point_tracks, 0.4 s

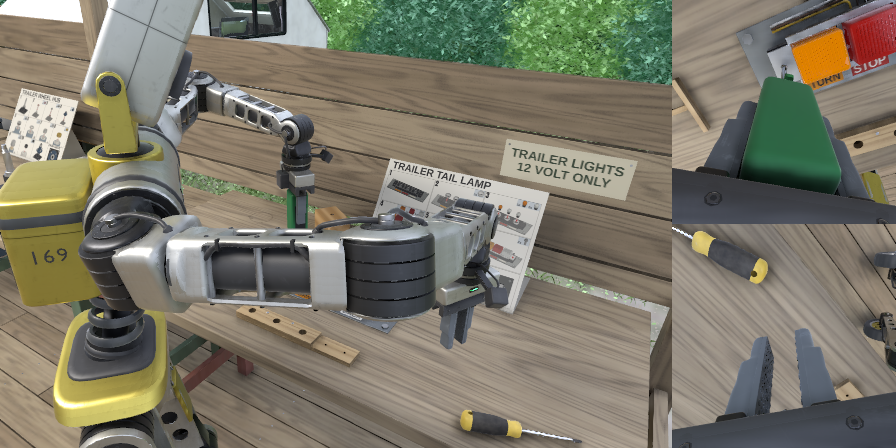R 192 185 788, -2 90 43, -87 20 -46, 19. L -95 -24 1168, -3 89 45, 41 42 -81, 42. Base. Camera 1514, 3 -90 -44
0: (462.7, 273.2, 0.736)
1: (461.7, 332.5, 0.797)
2: (443.7, 339.9, 0.779)
10: (295.7, 166.3, 1.114)
11: (300.4, 218.6, 1.143)
12: (291.6, 208.2, 1.193)
base: (0.000, 0.000, 0.000)

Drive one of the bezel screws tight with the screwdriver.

0: (463.1, 273.3, 0.736)
1: (461.9, 332.6, 0.797)
2: (444.0, 339.9, 0.779)
10: (295.2, 169.0, 1.118)
11: (297.1, 217.6, 1.163)
12: (294.1, 214.0, 1.180)
